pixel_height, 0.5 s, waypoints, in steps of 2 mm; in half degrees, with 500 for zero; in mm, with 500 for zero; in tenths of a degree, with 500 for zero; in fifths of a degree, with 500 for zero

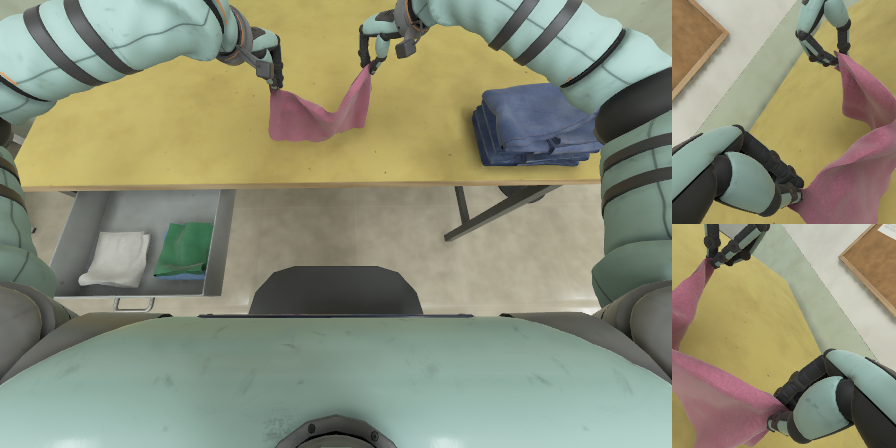R 68 340 456, -6 100 5, -71 -8 70, 0, tips 9 33 104, 17 41 104, 2 46 105. L -115 325 397, 2 100 7, -33 8 -94, 0, tips 11 -34 104, 18 -41 105, 3 -40 105. Base. Head 0 63. Camera 1323, 0 95 32, 100 0 0

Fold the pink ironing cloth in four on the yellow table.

R378061497501534500500t509534481i499482489m502488494 L275071500502486500500t506467481i496523487m501512493 B500500500 E500499
